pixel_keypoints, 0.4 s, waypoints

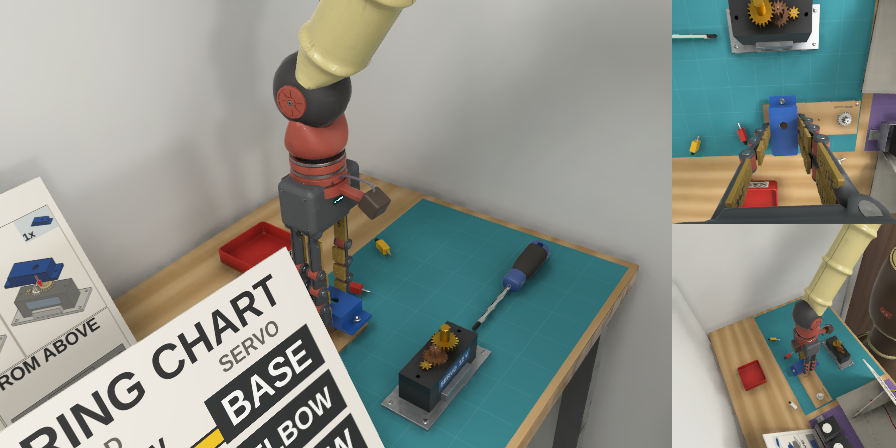R -9 90 861, 6 84 55, -62 46 -64, 41. Camera 613, -5 -83 -55

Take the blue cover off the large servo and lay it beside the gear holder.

R486511517511603521475651510
